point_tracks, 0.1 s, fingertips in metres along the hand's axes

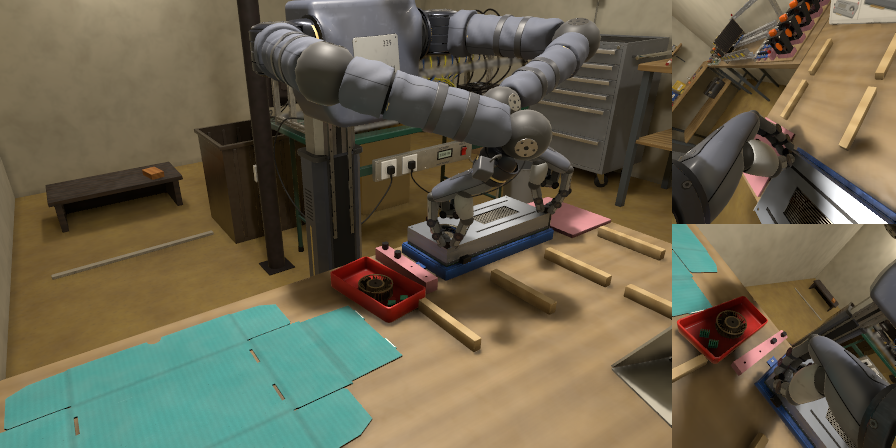R 195 26 851, 4 91 42, -78 -23 58, 4, tips 15 35 124, 23 55 125, 6 55 125, -10 40 63, -21 40 57. L 413 -36 963, 5 90 42, -100 4 2, 4, tips 15 -38 125, 24 -56 126, 6 -57 125, -10 -41 63, -21 -39 57. Base. Camera 468, -4 -90 -43
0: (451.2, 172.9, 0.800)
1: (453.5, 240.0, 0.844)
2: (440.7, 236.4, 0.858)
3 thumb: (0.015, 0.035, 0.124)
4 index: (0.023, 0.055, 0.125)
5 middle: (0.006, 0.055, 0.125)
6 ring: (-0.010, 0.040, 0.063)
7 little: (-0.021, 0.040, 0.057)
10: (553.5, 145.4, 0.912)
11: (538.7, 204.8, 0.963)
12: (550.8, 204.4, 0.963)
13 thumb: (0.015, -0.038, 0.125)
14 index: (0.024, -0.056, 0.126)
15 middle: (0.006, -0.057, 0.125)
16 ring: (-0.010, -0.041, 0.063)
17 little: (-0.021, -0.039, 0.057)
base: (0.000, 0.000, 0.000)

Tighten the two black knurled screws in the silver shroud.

0: (450.6, 172.3, 0.801)
1: (450.3, 239.8, 0.844)
2: (442.7, 235.4, 0.860)
3 thumb: (0.016, 0.048, 0.120)
4 index: (0.022, 0.050, 0.123)
5 middle: (0.006, 0.049, 0.122)
6 ring: (-0.010, 0.040, 0.061)
7 little: (-0.020, 0.041, 0.055)
10: (554.1, 145.3, 0.913)
11: (539.8, 203.9, 0.967)
12: (550.7, 205.1, 0.960)
13 thumb: (0.016, -0.054, 0.119)
14 index: (0.022, -0.050, 0.124)
15 middle: (0.006, -0.052, 0.123)
16 ring: (-0.010, -0.041, 0.060)
17 little: (-0.020, -0.040, 0.054)
